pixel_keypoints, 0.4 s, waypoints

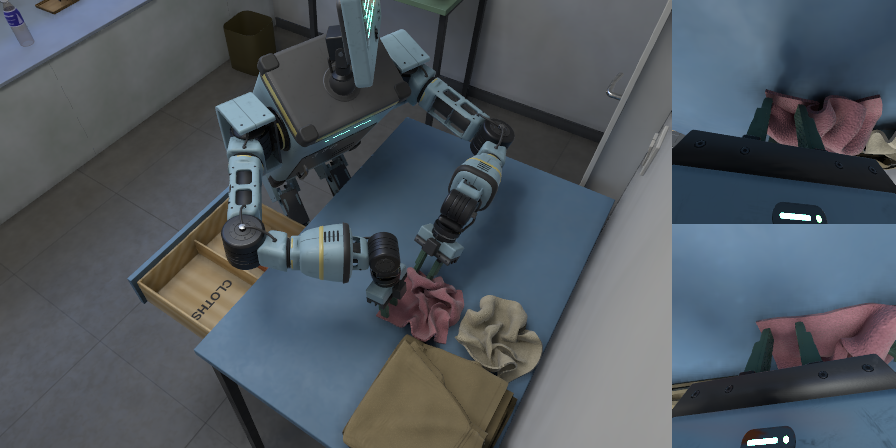R 133 206 1304, 13 69 72, 56 -65 52, 31. L 226 130 1362, -34 82 46, 67 55 -49, 32. Base. Camera 1962, -3 -63 -77

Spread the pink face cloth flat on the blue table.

R549580504547635504557613504 L605519504593584503578566503 B500500500
